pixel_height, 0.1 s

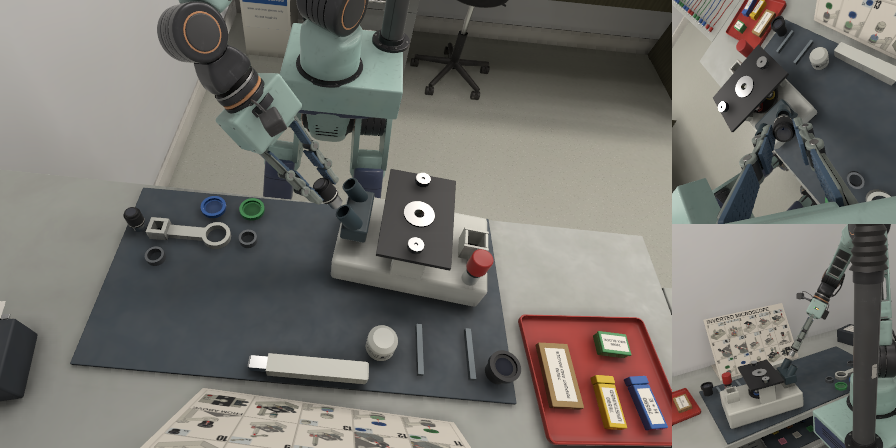R 1 539 443, 55 82 -12, -58 28 -77, 31. Base. Camera 767, 4 83 56, 100 -5 0

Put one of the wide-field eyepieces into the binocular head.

R320185222500500500495 B500500500
